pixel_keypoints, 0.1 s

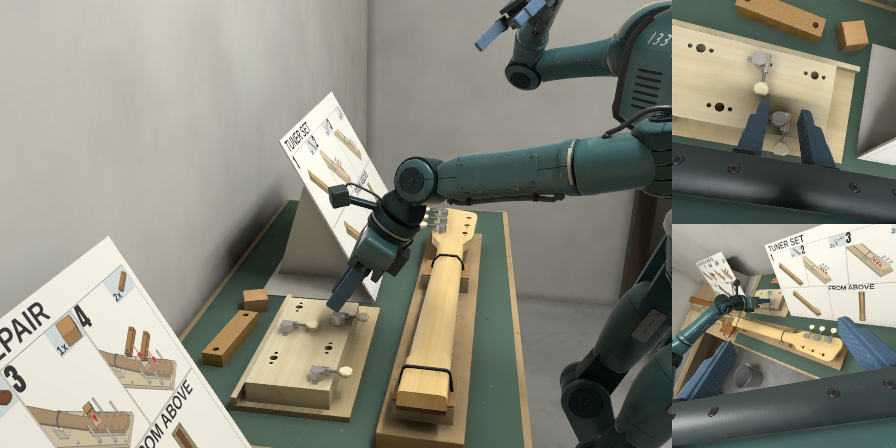R 301 -351 1309, -67 66 -34, -36 11 93, 110. L 4 101 1012, -53 75 39, 18 -35 92, 31. Base. Camera 533, -1 -93 -35

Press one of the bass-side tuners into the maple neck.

R699160500 L549510501505593500499617500 B500500500
